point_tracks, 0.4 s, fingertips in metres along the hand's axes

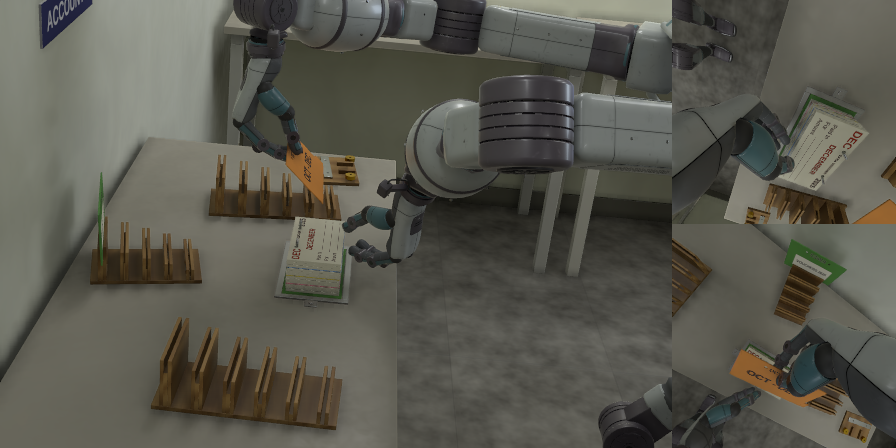R -81 -130 1846, 59 74 32, -81 52 27, 0, tips 21 49 153, 37 64 154, 4 66 154. L 36 25 1912, -70 7 71, -36 -90 -27, 23, tips 21 -36 153, 30 -80 155, 6 -79 154. Base. Camera 907, 8 -90 -42
0: (246.0, 94.2, 1.808)
1: (293.0, 144.9, 1.843)
2: (283.9, 151.2, 1.849)
3 thumb: (0.021, 0.049, 0.153)
4 index: (0.037, 0.064, 0.154)
5 middle: (0.004, 0.066, 0.154)
10: (405.0, 232.7, 1.827)
11: (350.8, 226.3, 1.907)
12: (359.1, 247.4, 1.918)
13 thumb: (0.021, -0.036, 0.153)
14 index: (0.030, -0.080, 0.155)
15 middle: (0.006, -0.079, 0.154)
base: (0.000, 0.000, 0.000)

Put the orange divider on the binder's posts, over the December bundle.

0: (252.5, 94.9, 1.811)
1: (302.5, 142.9, 1.844)
2: (293.8, 149.6, 1.850)
3 thumb: (0.025, 0.084, 0.136)
4 index: (0.029, 0.047, 0.145)
5 middle: (0.007, 0.048, 0.144)
10: (413.8, 230.7, 1.824)
11: (358.2, 218.2, 1.899)
12: (363.7, 239.8, 1.911)
14 index: (0.030, -0.079, 0.155)
